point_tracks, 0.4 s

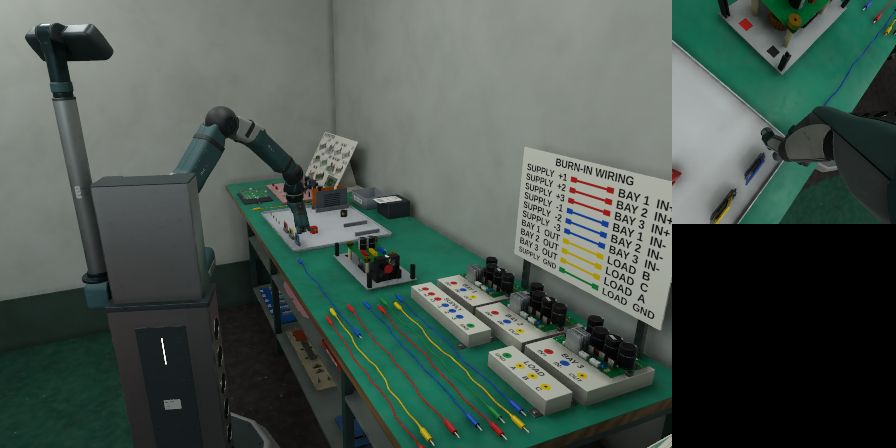R -141 24 1911, -17 56 81, 31 81 -49, 0, tips 52 57 111, 20 43 118, 6 35 74. Base. Camera 1527, -3 -94 -33
0: (301.8, 211.1, 1.813)
1: (297.5, 227.0, 1.916)
2: (298.9, 231.3, 1.906)
3: (0.052, 0.057, 0.111)
4: (0.020, 0.043, 0.118)
5: (0.006, 0.035, 0.074)
base: (0.000, 0.000, 0.000)

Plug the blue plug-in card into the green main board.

0: (298.1, 210.3, 1.821)
1: (294.8, 226.6, 1.923)
2: (295.9, 230.9, 1.913)
3: (0.052, 0.057, 0.112)
5: (0.005, 0.035, 0.074)
